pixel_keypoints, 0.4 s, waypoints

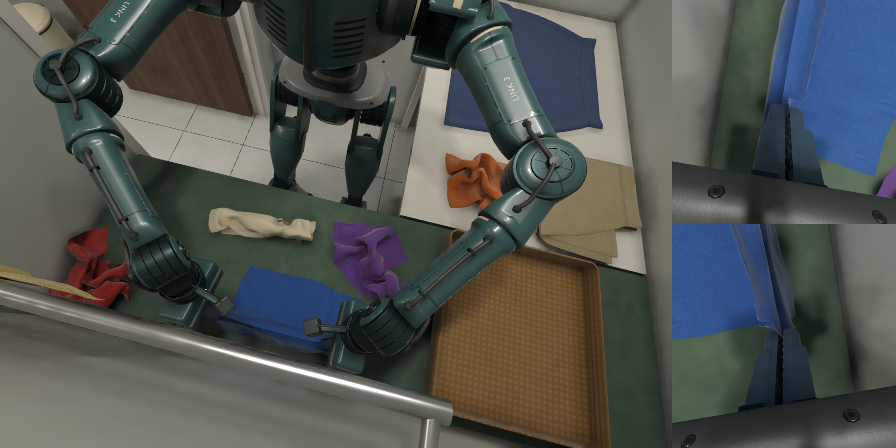R -244 174 613, 3 57 82, -24 80 -55, 2. L -14 231 606, -42 41 81, 24 -81 54, 2. Base. Camera 1530, 5 -36 -93

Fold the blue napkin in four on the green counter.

R362575549389595551384613551 L523640550498641547496653555 B500500500
